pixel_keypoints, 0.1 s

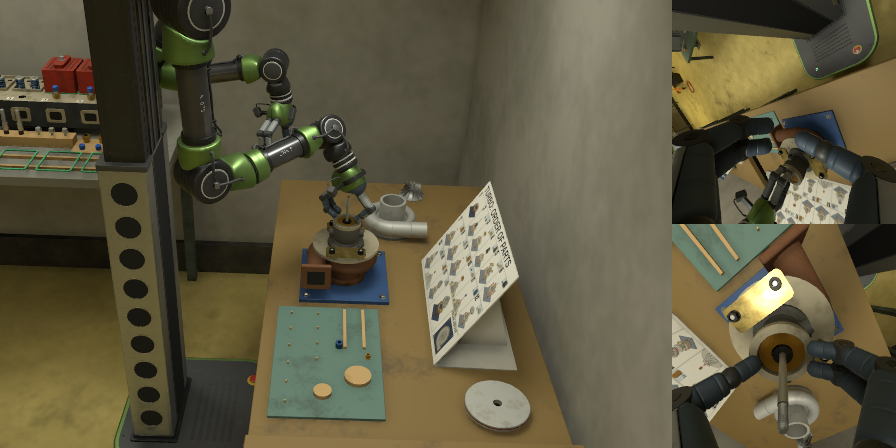R 26 -12 1922, -6 84 54, -86 -31 40, 44, tips 0 -31 129, 12 30 130, -12 30 131. L -167 -182 2011, -18 98 -6, 47 14 87, 21, tips 0 19 129, 12 -18 131, -12 -19 130. Base. Camera 1184, 4 -85 -53

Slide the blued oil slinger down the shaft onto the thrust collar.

R512418493519485494500475493t500503499i500497499m500497499 L445332500442399502432393498t500500500i500499500m500500500 B500500500
